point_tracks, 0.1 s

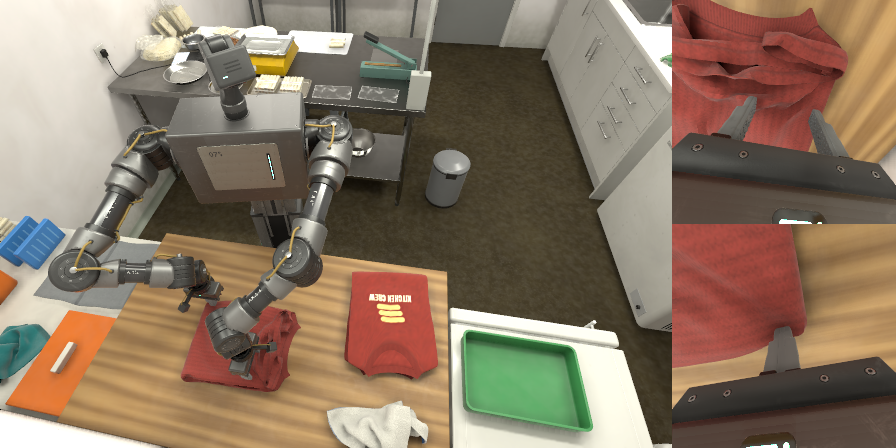R -430 273 1207, 4 60 80, -99 -10 12, 0. L -256 425 1055, 3 60 80, -16 79 -59, 70. Base. Camera 1143, -3 -61 -79
0: (200.2, 285.2, 1.111)
1: (214.8, 301.4, 1.205)
2: (209.4, 300.7, 1.208)
10: (241.4, 349.9, 0.959)
11: (246.6, 377.6, 1.028)
12: (255.5, 347.4, 1.081)
base: (0.000, 0.000, 0.000)

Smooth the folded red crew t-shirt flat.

0: (200.5, 285.7, 1.114)
1: (215.0, 301.8, 1.208)
2: (209.6, 301.1, 1.210)
10: (241.4, 350.0, 0.959)
11: (246.6, 377.6, 1.028)
12: (255.5, 347.4, 1.081)
